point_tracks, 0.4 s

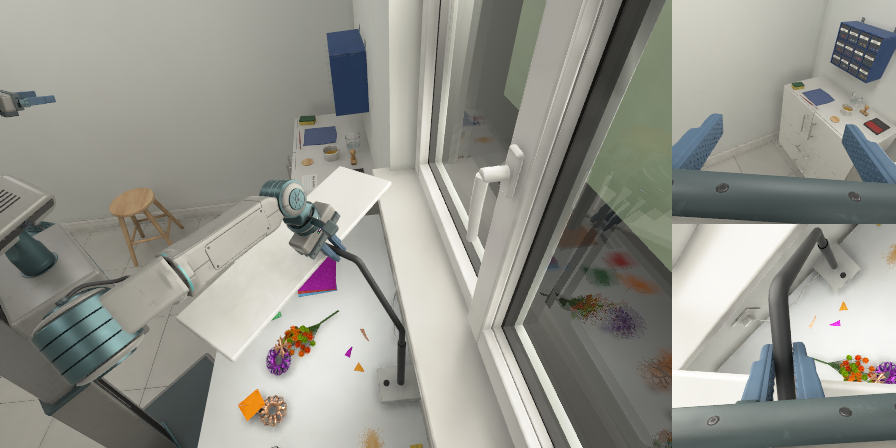R 3 64 827, 49 54 68, -50 82 -29, 16. L -943 -406 1159, 51 -39 77, 86 27 -43, 110. Camera 1849, -11 -73 -68
0: (307.6, 222.5, 0.745)
1: (340.1, 244.4, 0.833)
2: (332.3, 257.6, 0.822)
10: (-6.7, 100.9, 1.067)
11: (50.1, 98.3, 1.131)
12: (29.4, 93.4, 1.187)

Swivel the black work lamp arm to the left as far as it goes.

0: (307.6, 222.3, 0.746)
1: (344.1, 237.3, 0.839)
2: (328.1, 264.5, 0.818)
10: (-6.2, 100.9, 1.068)
11: (50.6, 98.3, 1.132)
12: (29.8, 93.4, 1.188)
